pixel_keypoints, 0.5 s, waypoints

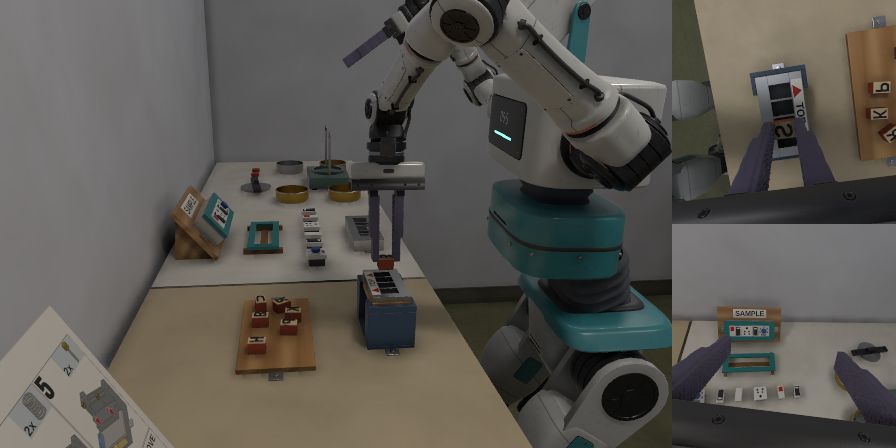R 38 -422 1390, -81 53 26, 9 -33 94, 128. L 90 55 979, 1 99 15, -100 2 -9, 26. Base. Camera 505, 0 -95 -31

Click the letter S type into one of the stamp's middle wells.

R552211499 L549447500539545501558545500 B499500500
